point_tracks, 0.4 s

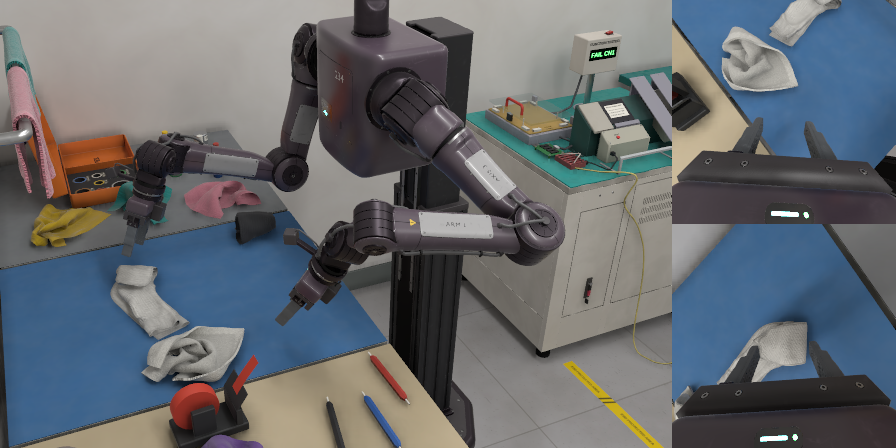R -452 46 1663, -32 90 31, 8 -29 95, 71. L -88 161 1422, -53 61 59, 35 -47 81, 59. Base. Camera 1744, -1 -86 -50
0: (145.6, 194.9, 1.626)
1: (125.6, 250.4, 1.619)
2: (139.6, 237.3, 1.706)
10: (321.8, 271.1, 1.351)
11: (297.2, 295.8, 1.453)
12: (280.7, 319.1, 1.390)
base: (0.000, 0.000, 0.000)

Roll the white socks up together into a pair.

0: (151.9, 191.5, 1.660)
1: (127.4, 244.0, 1.627)
2: (142.7, 239.1, 1.721)
10: (321.7, 271.1, 1.351)
11: (297.1, 295.8, 1.454)
12: (280.6, 319.1, 1.390)
